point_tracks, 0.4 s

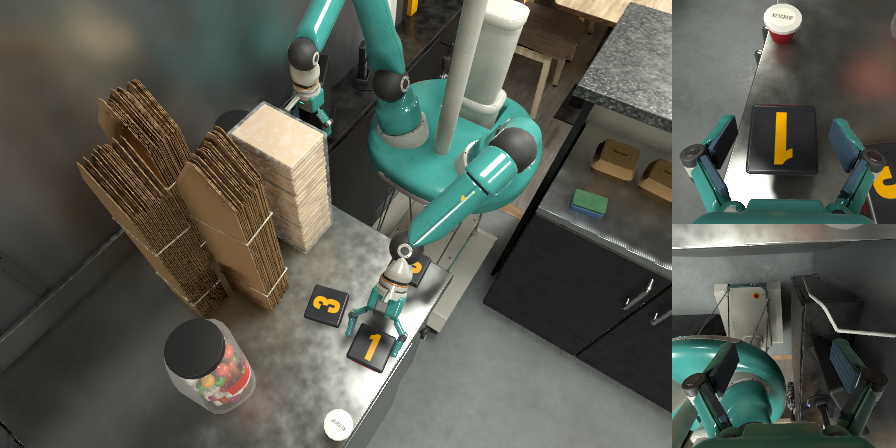R -69 -266 1258, 3 54 84, -81 -48 34, 96. L 77 266 1012, -31 93 21, -90 -36 27, 96. Camera 1049, -3 -54 -84
0: (306.2, 91.9, 1.157)
1: (327.0, 134.8, 1.238)
2: (293.5, 117.6, 1.277)
10: (387.8, 294.9, 0.987)
11: (346.2, 332.6, 1.028)
12: (394.3, 355.0, 0.997)

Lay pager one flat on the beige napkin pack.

0: (306.2, 91.9, 1.157)
1: (327.0, 134.8, 1.238)
2: (293.5, 117.7, 1.278)
10: (386.4, 300.4, 1.008)
11: (345.6, 337.1, 1.049)
12: (392.8, 359.2, 1.018)
